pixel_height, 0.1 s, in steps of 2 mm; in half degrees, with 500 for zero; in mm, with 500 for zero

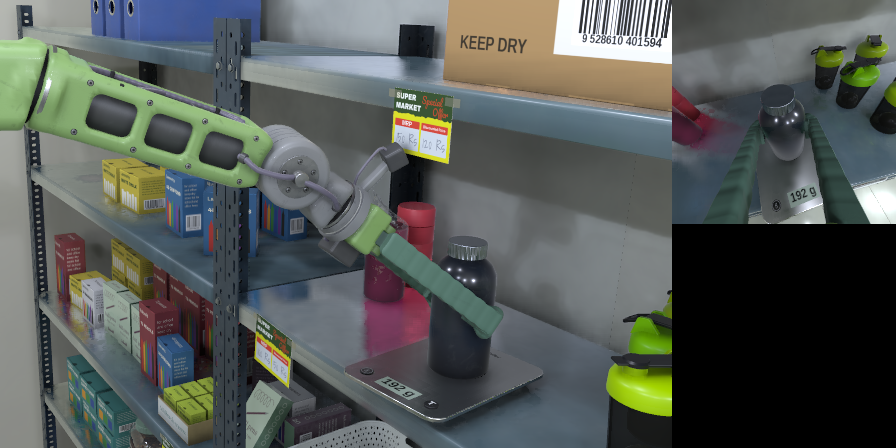R 174 354 941, 69 61 38, 48 0 -88, 79. Camera 1844, 1 26 97, 100 -4 0

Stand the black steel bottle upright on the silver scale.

R459305744500500500525
